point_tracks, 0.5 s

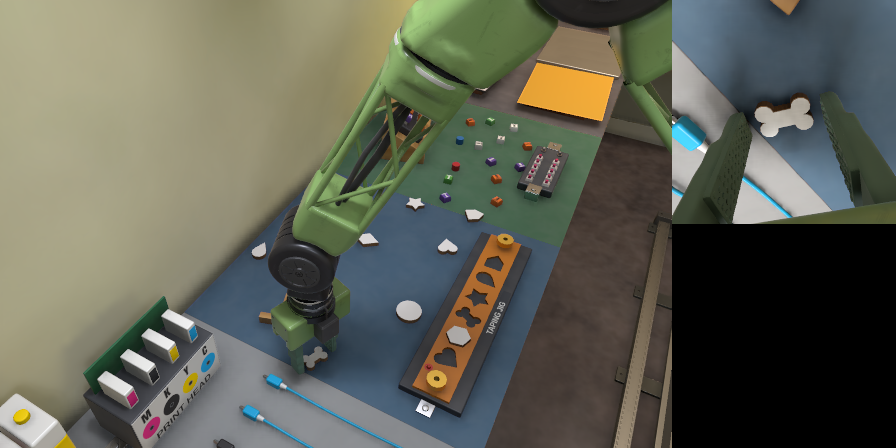R -35 211 880, 1 74 67, 77 -43 47, 53. Base. Camera 753, -1 -74 -67
0: (310.5, 307.2, 0.800)
1: (294.6, 368.6, 0.863)
2: (331.1, 343.5, 0.897)
base: (0.000, 0.000, 0.000)

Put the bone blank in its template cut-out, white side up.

0: (310.5, 308.3, 0.801)
1: (304.9, 362.5, 0.874)
2: (321.5, 351.1, 0.889)
